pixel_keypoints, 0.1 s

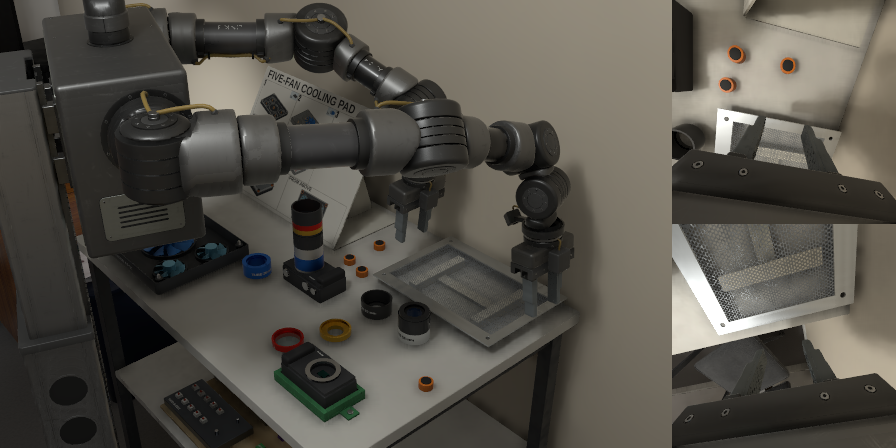R 358 136 1443, 10 91 41, 78 -33 53, 51. L 152 13 1670, -5 81 58, 78 -33 53, 50. Base. Camera 929, -3 -87 -50

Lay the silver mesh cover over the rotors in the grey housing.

R703519506691623505716600506 L578430504585496503559514503 B500500500
